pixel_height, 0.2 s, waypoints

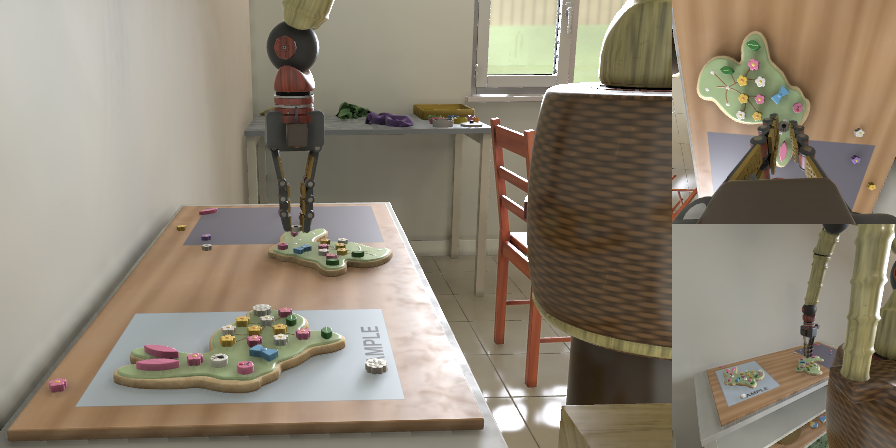R -69 284 1128, -1 100 0, -99 0 -17, 16. Base. Camera 353, 0 25 97, 100 1 0

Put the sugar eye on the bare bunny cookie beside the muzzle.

R294223059500500500497 B500500500
